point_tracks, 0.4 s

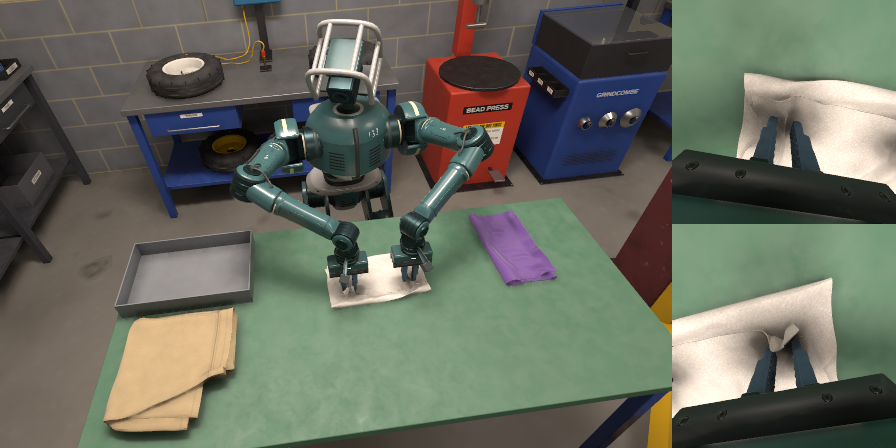R 39 184 1242, 6 73 68, -99 13 -5, 21. L 220 158 1254, 5 73 68, -99 12 -5, 18. Base. Camera 1823, -5 -73 -69
0: (346.3, 257.6, 1.160)
1: (354.9, 283.7, 1.243)
2: (341.4, 285.6, 1.241)
10: (410.8, 247.8, 1.173)
11: (401.7, 276.2, 1.253)
12: (414.2, 274.6, 1.255)
base: (0.000, 0.000, 0.000)

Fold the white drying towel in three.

0: (343.9, 258.1, 1.160)
1: (354.6, 283.9, 1.243)
2: (337.1, 286.4, 1.241)
10: (412.7, 247.5, 1.172)
11: (401.9, 276.1, 1.252)
12: (417.6, 274.1, 1.255)
